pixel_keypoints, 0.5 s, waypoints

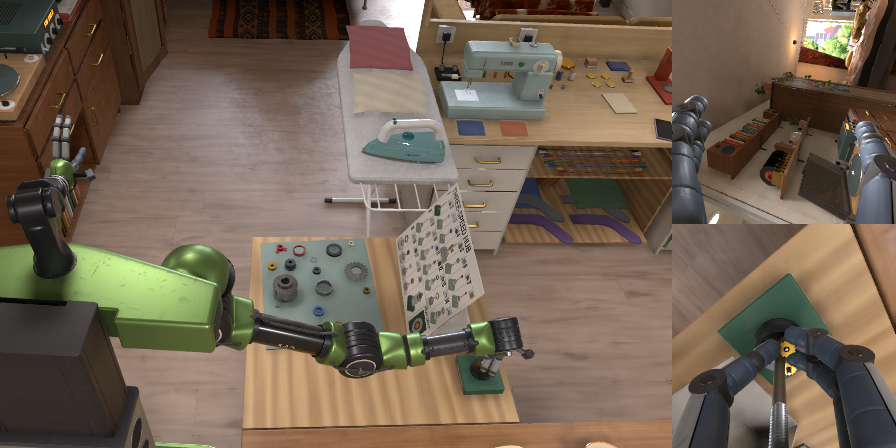R 408 374 1599, -6 72 69, -45 60 -66, 4, tips 0 -12 145, 12 9 147, -12 9 147. L -695 -229 1598, 5 -90 43, -6 43 90, 126, tips 0 75 145, 12 -74 147, -12 -74 147. Base. Camera 2203, 7 -70 -71

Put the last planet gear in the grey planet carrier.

R663670501653703503649716499t500497500i500503500m500503500 L227428500247392500229346500 B500500500
